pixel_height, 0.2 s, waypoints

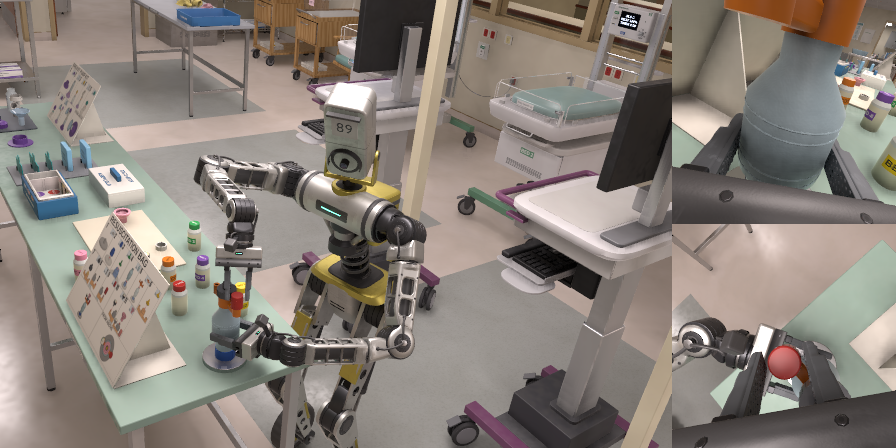R -152 921 1335, 3 91 -40, -100 0 -9, 37. L -190 1065 1385, -89 8 45, 45 0 89, 70. Base. Camera 1159, 5 46 88, 100 -10 0

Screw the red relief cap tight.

R236295237517500502500 L223328094500500500490 B500500500
